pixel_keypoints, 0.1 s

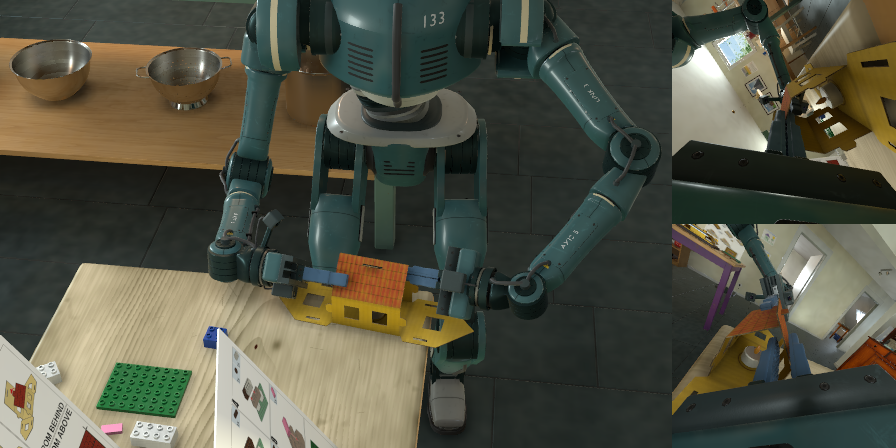R 10 93 1693, 95 15 -27, -25 -13 -96, 14. L 112 81 1693, -92 -15 37, -19 98 -6, 0. Camera 1967, -3 -78 -62

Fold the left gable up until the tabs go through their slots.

R432564501502583501497580501 L635591500565579500567565500
